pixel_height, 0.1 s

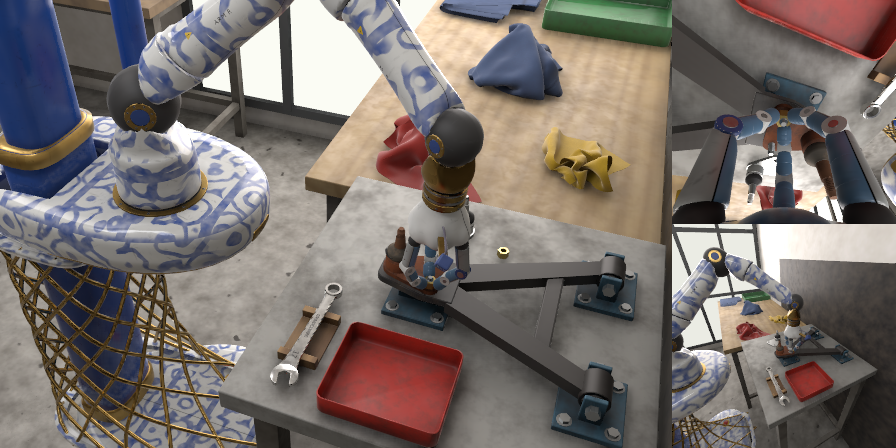R 144 728 782, -3 100 3, -84 -4 55, 12, tips 0 -15 146, 12 7 146, -12 7 146. Base. Camera 801, 0 62 78, 100 0 0

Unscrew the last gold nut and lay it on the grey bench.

R429276074502446498488t500512494i485491491m516491490 B500500500
